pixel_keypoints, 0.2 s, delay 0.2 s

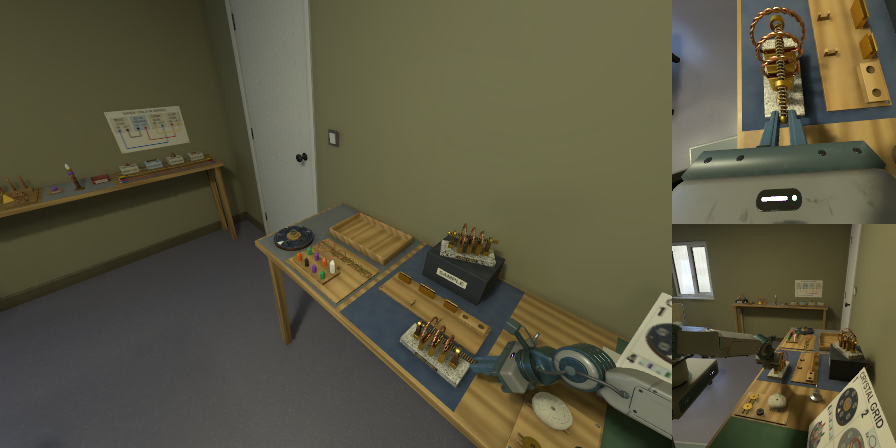R 357 354 643, -41 43 80, 74 -35 57, 12. Base. Camera 728, 0 -85 -53

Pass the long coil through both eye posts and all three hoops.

R677699525630704527634696516 B500500500
